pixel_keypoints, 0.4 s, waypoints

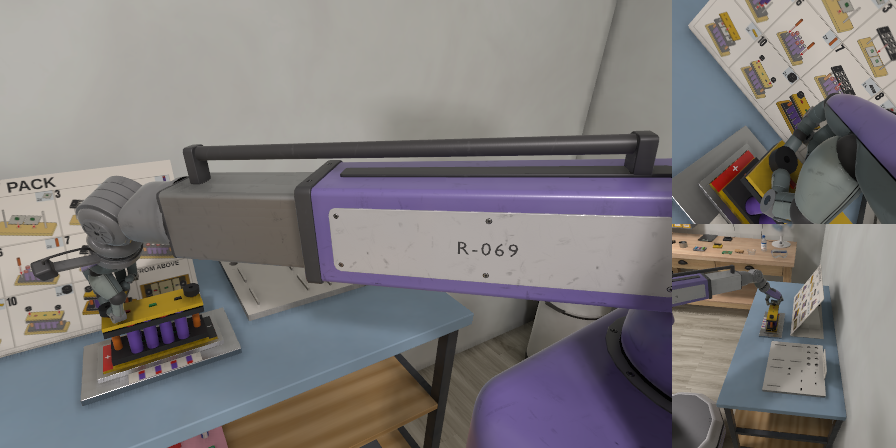R -350 139 629, 0 91 41, -70 -29 66, 3, tips 17 30 104, 18 64 105, 7 32 76, -8 29 69, -16 30 60. Base. Camera 1317, 0 -91 -42

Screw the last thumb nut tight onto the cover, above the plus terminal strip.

R257531492272638495281627497t501510495i502489494m500499495r500499494l500500498 B500500500
